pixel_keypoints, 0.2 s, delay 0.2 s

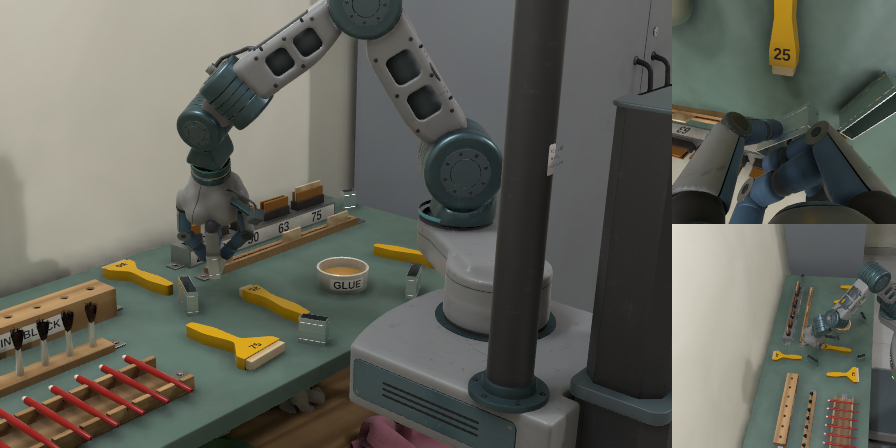R -194 42 1547, -4 73 68, -100 0 -6, 13, tips 0 -15 157, -15 0 128, 0 17 161, 23 0 97. Base. Camera 615, 2 -95 -33

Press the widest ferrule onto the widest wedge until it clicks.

R397384544410469540399468542t500509496i497500497m500487494r501500502 B500500500
